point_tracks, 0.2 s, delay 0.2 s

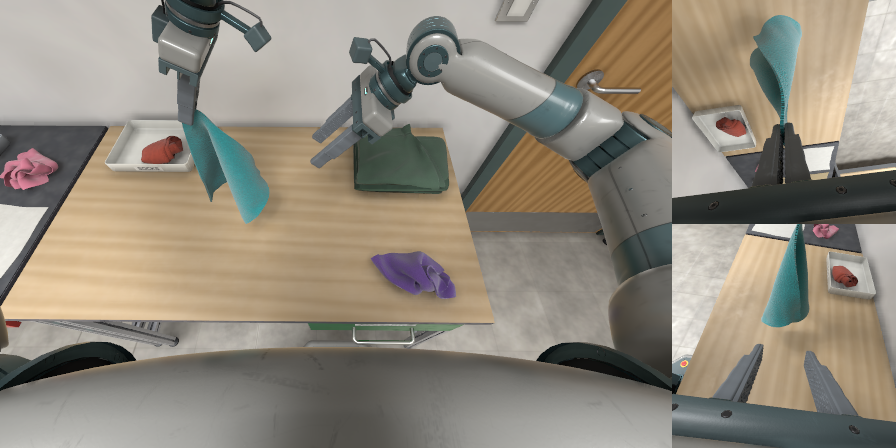R -34 -156 563, -67 37 65, 1 -87 50, 59. L -268 -198 493, -46 44 77, -1 86 -50, 4. Base. Head 0 60. Camera 1510, 0 -50 -87
0: (361.0, 110.6, 0.486)
1: (317.5, 161.9, 0.543)
2: (319.0, 133.8, 0.583)
10: (190.1, 51.8, 0.401)
11: (184.3, 117.7, 0.487)
12: (188.0, 108.9, 0.499)
base: (0.000, 0.000, 0.000)
head: (0.001, 1.045)

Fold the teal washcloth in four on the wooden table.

10: (190.0, 51.8, 0.401)
11: (184.1, 118.1, 0.486)
12: (188.1, 108.5, 0.499)
